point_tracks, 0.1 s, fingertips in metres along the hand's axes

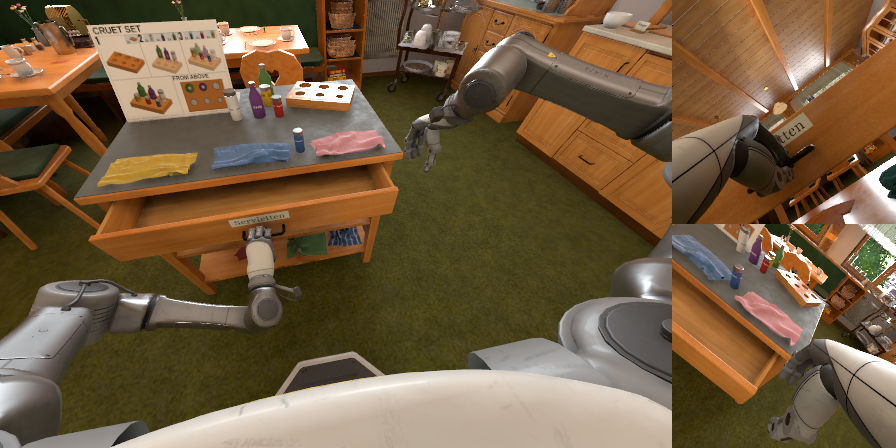R 219 -169 597, 3 69 72, -29 -68 67, 55, tips 13 15 134, 25 87 135, 7 87 135, -11 87 132. L -208 39 683, -19 -35 92, 11 92 38, 0, tips 18 -48 132, 24 -61 135, 6 -59 135, -11 -64 131. Base. Camera 1253, 0 -62 -79
0: (429.8, 112.1, 0.510)
1: (425.2, 166.7, 0.572)
2: (410.0, 152.7, 0.622)
3 thumb: (0.013, 0.015, 0.134)
4 index: (0.025, 0.087, 0.135)
5 middle: (0.007, 0.087, 0.135)
6 ring: (-0.011, 0.087, 0.132)
10: (262.7, 254.8, 0.573)
11: (267.5, 238.8, 0.687)
12: (266.1, 232.9, 0.680)
13 thumb: (0.018, -0.048, 0.132)
14 index: (0.024, -0.061, 0.135)
15 middle: (0.006, -0.059, 0.135)
16 ring: (-0.011, -0.064, 0.131)
base: (0.000, 0.000, 0.000)

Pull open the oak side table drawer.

0: (430.0, 112.0, 0.510)
1: (425.4, 166.8, 0.571)
2: (410.0, 152.6, 0.621)
3 thumb: (0.013, 0.015, 0.135)
4 index: (0.024, 0.088, 0.135)
10: (262.6, 260.4, 0.562)
11: (267.5, 243.0, 0.676)
12: (266.0, 237.0, 0.668)
13 thumb: (0.016, -0.068, 0.123)
14 index: (0.022, -0.044, 0.128)
15 middle: (0.006, -0.052, 0.132)
16 ring: (-0.011, -0.060, 0.129)
